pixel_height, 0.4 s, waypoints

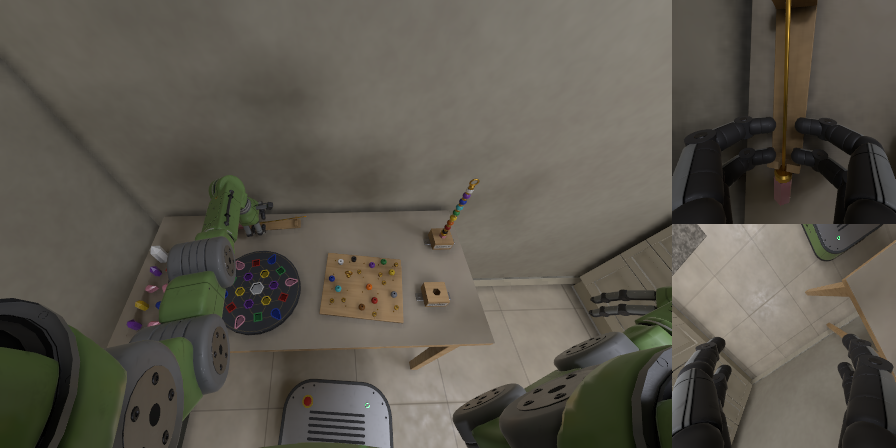R 647 592 155, 0 100 0, -83 0 56, 126, tips 18 -74 147, 18 74 147, -18 74 147, -18 -74 147. L -281 792 570, 9 96 25, 11 24 -96, 18, tips 18 18 130, 18 -16 130, -18 -16 130, -18 16 130. Base. Camera 811, 0 81 58, 100 0 0

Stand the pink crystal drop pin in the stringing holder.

R636324219 L259223015501500500498t500498501i500501501m500501501r500499501 B500500500
